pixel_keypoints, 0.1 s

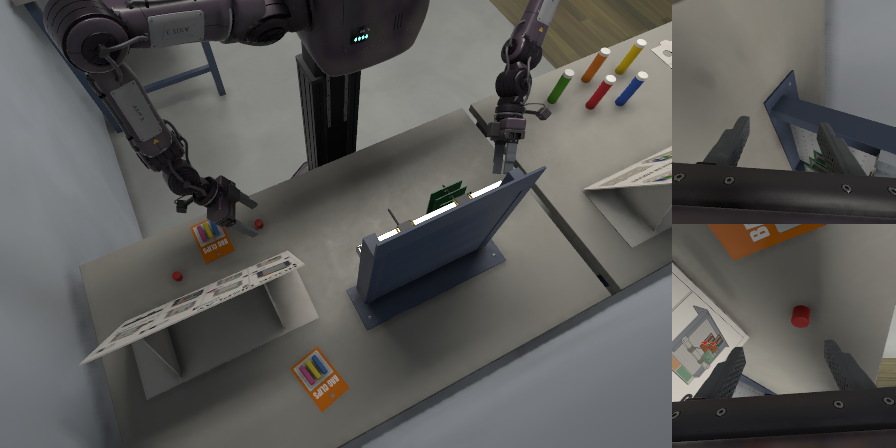R -211 -14 1078, 61 42 68, -14 -78 61, 82. L 418 -137 1082, -8 99 13, -4 13 -99, 70. Base. Camera 1828, 0 -44 -90

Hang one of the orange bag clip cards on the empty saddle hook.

R361464488400518502395470497 L670345500 B500500500
